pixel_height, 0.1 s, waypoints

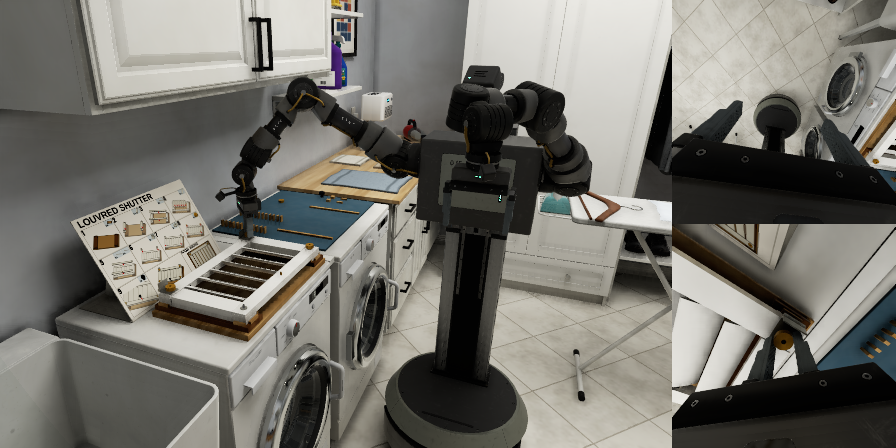R -296 606 1467, 0 100 1, -40 -1 92, 26. L 292 356 911, 0 100 0, -92 0 40, 110. Base. Camera 692, 0 37 93, 100 0 0

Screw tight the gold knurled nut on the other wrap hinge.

R248231086500577500492 L474222336 B501500500
